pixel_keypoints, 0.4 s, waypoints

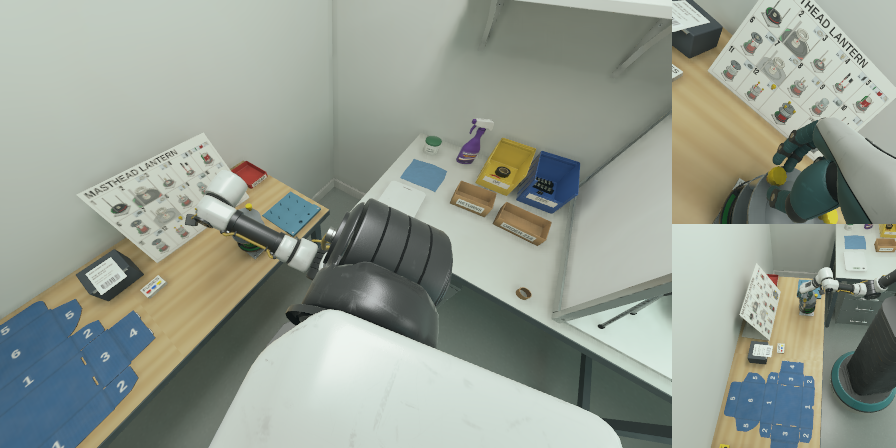R -353 -7 720, 0 58 81, -83 -45 33, 23, tips 15 28 124, 24 66 126, 6 66 125, -10 40 63, -21 39 57. Base. Head -69 54. Camera 1553, 0 -59 -81

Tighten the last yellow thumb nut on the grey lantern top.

R372457500397493514381498484t500500500i500500500m500500500r500500503l500500502 B500500500 E500500
